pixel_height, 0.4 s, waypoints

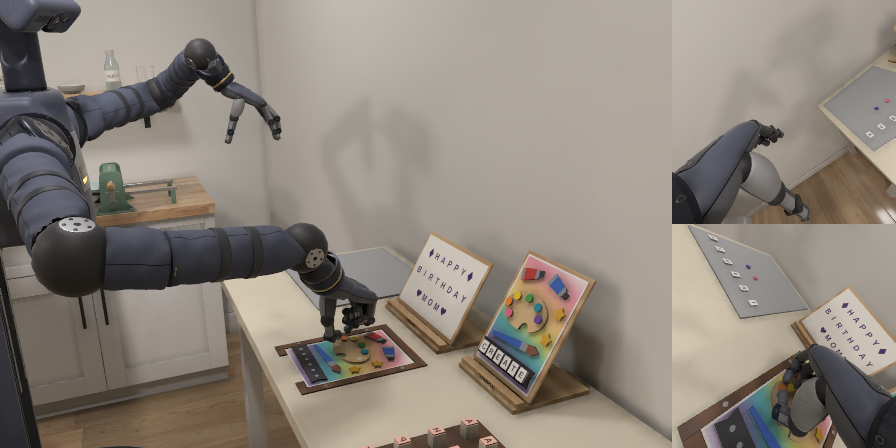R -2 484 927, 0 100 -1, 64 0 76, 5, tips 18 32 106, 18 60 108, 6 44 67, -10 42 59, -21 41 54. L -208 215 1455, 0 100 0, -95 0 -30, 96, tips 15 12 123, 21 -106 124, 4 -106 125, -13 -107 122, -28 -104 102. Camera 495, -1 29 96, 100 4 0

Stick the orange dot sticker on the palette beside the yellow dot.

R340343008501499500508t500495500i499507500m500499506r500500504l500499504 L252136280
